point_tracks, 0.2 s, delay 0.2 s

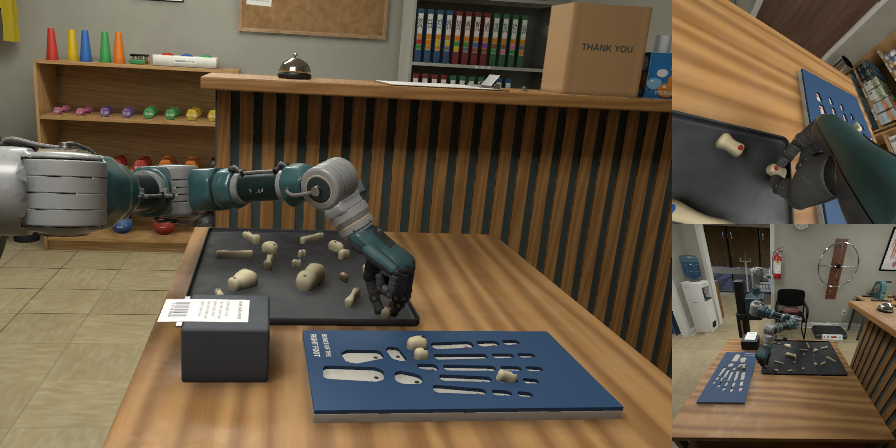R 83 135 1032, -6 96 26, 95 14 -28, 2, tips 15 34 124, 16 59 126, 7 44 70, -10 40 62, -21 39 56. Base. Camera 413, 6 -97 -26
0: (392.4, 235.2, 1.001)
1: (379.5, 305.3, 1.035)
2: (392.8, 307.7, 1.029)
3: (0.015, 0.034, 0.124)
4: (0.016, 0.059, 0.126)
5: (0.007, 0.044, 0.070)
6: (-0.010, 0.040, 0.062)
7: (-0.021, 0.039, 0.056)
base: (0.000, 0.000, 0.000)

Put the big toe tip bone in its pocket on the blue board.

0: (406.8, 212.8, 0.979)
1: (394.5, 284.7, 1.016)
2: (406.5, 287.2, 1.008)
3: (0.015, 0.041, 0.122)
4: (0.017, 0.052, 0.124)
5: (0.007, 0.044, 0.066)
6: (-0.010, 0.041, 0.060)
7: (-0.021, 0.040, 0.054)
